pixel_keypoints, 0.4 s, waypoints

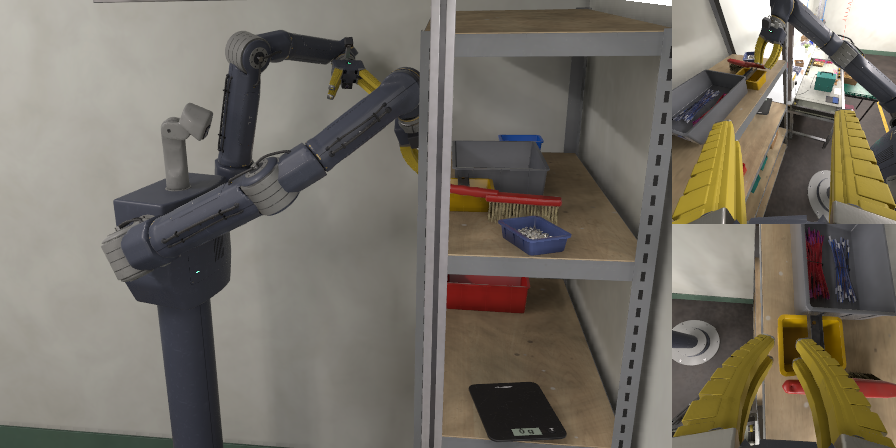R 224 -139 1647, 35 60 72, 93 -13 -34, 26. L 57 -366 1976, 17 65 -74, -98 2 -22, 110. Camera 1889, -2 -94 -33

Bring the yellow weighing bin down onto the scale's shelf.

R591385530592448518608444522 L511274500
